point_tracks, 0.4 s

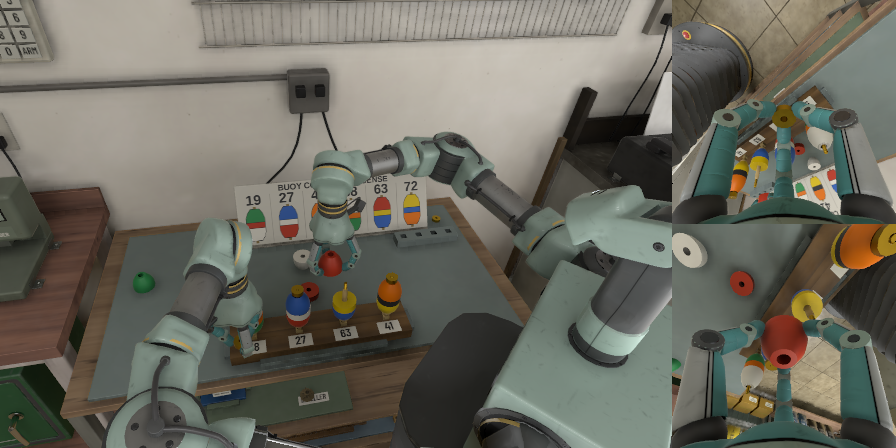R -12 87 939, -3 77 64, 29 62 -73, 48, tips 0 -32 146, 28 16 146, -28 16 146. L -177 216 776, -3 77 63, -100 -3 -1, 22, tips 0 19 146, 16 -9 146, -17 -10 146. Base. Camera 890, 3 -77 -63
0: (330.9, 220.5, 0.862)
1: (325.3, 251.6, 0.964)
2: (334.0, 272.5, 0.914)
3: (0.000, -0.032, 0.146)
4: (0.028, 0.016, 0.146)
5: (-0.028, 0.016, 0.146)
10: (231.5, 296.6, 0.700)
11: (228.4, 339.0, 0.776)
12: (251.1, 339.6, 0.776)
13: (0.000, 0.019, 0.146)
14: (0.016, -0.009, 0.146)
15: (-0.017, -0.010, 0.146)
base: (0.000, 0.000, 0.000)

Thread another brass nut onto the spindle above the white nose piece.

0: (330.6, 220.6, 0.862)
1: (326.0, 254.0, 0.958)
2: (332.6, 270.2, 0.919)
3: (0.000, -0.012, 0.138)
4: (0.002, 0.002, 0.133)
5: (-0.002, 0.001, 0.133)
10: (231.1, 296.6, 0.700)
11: (232.2, 339.2, 0.776)
12: (246.7, 339.5, 0.776)
13: (0.000, 0.009, 0.142)
14: (0.005, -0.003, 0.140)
15: (-0.005, -0.003, 0.140)
base: (0.000, -0.001, 0.005)
